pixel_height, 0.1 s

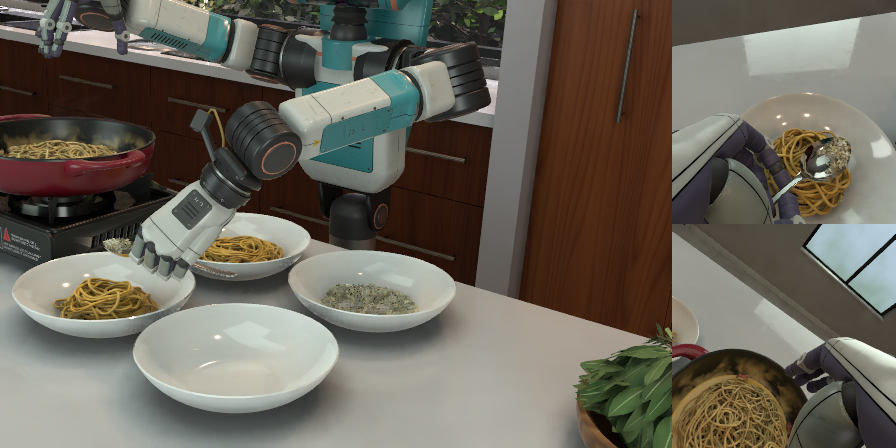R -364 183 1307, 0 100 0, -71 0 -71, 93, tips 15 -10 122, 21 103 119, 4 105 123, -13 105 119, -28 101 98. L -207 409 1021, -30 81 51, 62 -24 75, 0, tips 18 -32 104, 20 -49 107, 6 -30 90, -9 -33 100, -18 -32 71. Camera 490, 2 32 95, 100 -5 0

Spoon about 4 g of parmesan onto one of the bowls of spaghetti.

R087048306500500500500 L156262080500500500500t499499499i501504498m499496507r501504495l500500500
